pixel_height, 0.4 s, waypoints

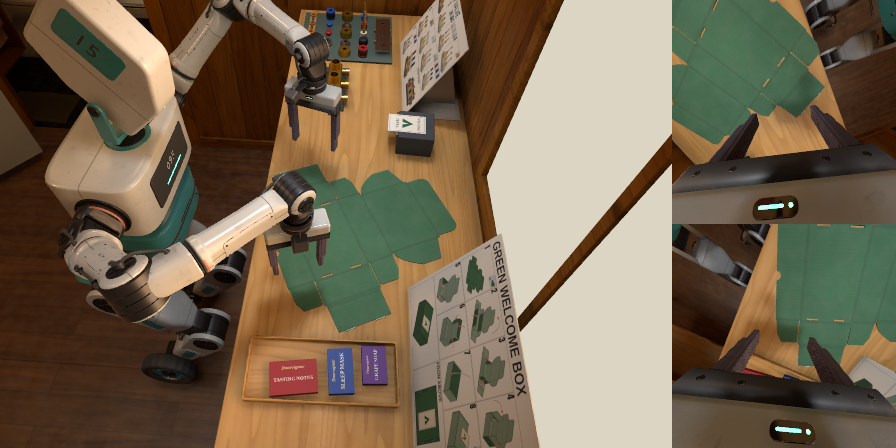R -64 888 526, -2 100 3, 96 1 27, 90. L -34 846 876, 1 100 -3, -93 2 37, 97. Base. Camera 1029, 2 81 58, 100 -2 0

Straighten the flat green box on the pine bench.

R330281115500580503483 L307144151497412502487
